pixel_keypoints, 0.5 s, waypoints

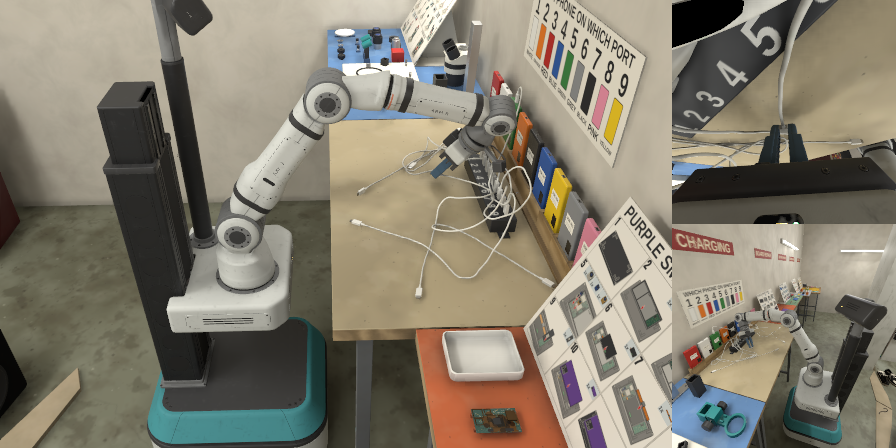R 251 -130 1435, -45 47 76, -60 47 -65, 11. Base. Camera 772, -1 -81 -59

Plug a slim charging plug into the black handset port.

R627274433619341429617348433
